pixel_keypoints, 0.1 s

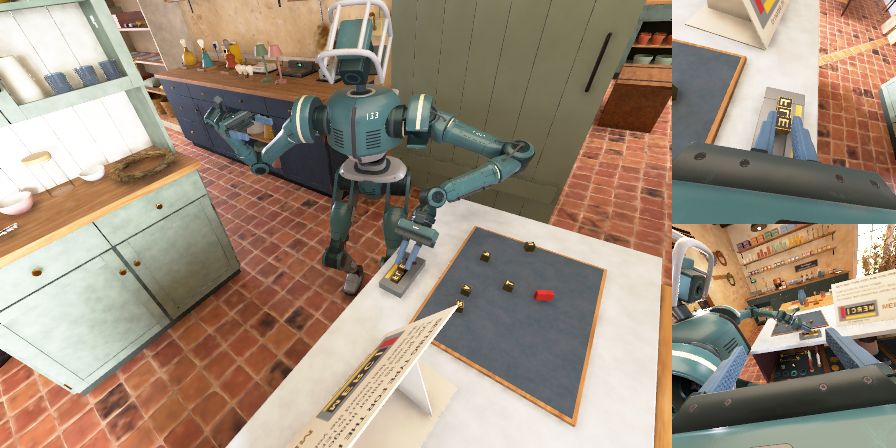R -264 -320 1015, 85 31 -41, -51 62 -59, 110. L 194 113 870, -41 91 -1, -77 -34 55, 21. Base. Camera 1516, -11 -76 -64

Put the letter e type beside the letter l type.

R396348500 L581502503560556500570562506 B500500500
